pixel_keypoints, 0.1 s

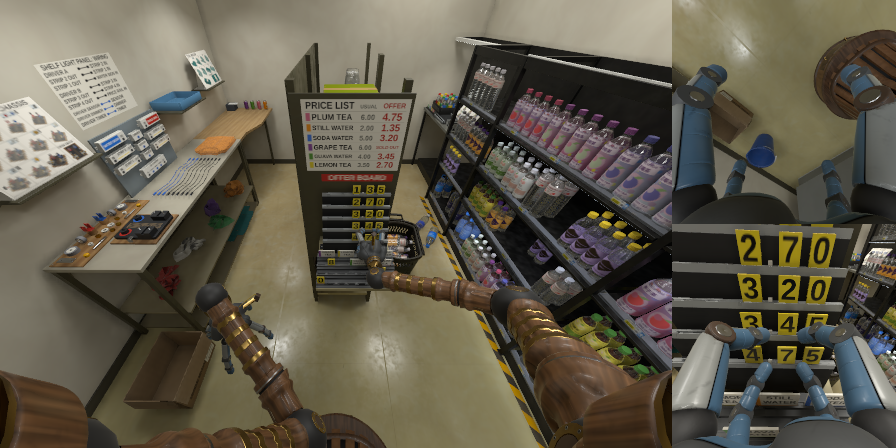R 160 64 1093, 1 -50 86, 73 60 34, 62, tips 0 -41 179, 40 0 179, 0 41 179, -41 0 179. L -356 416 835, 0 73 68, 100 0 0, 195, tips 0 110 179, 110 0 179, 0 -110 179, -110 0 179. Base. Head 0 43. Camera 973, 0 -73 -68

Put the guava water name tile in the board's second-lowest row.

R533552479522517471537536485t500483500i518500500m500517500r483500500 L394644500433665500376665500 B500500500 E500500
